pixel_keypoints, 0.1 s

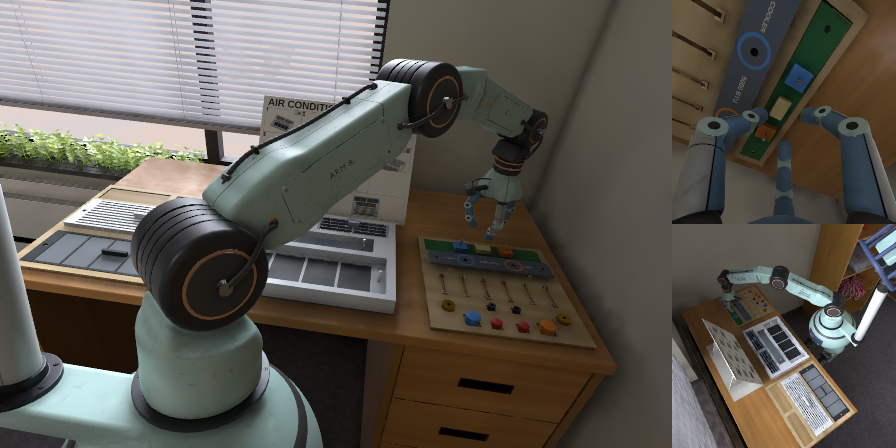R 361 8 935, -7 84 54, 10 -54 84, 44, tips 0 -30 147, 26 15 146, -26 15 147. Base. Camera 562, 7 -84 -54

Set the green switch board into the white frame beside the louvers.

R665444507653522504647498510i500500500m500500500 B500500500
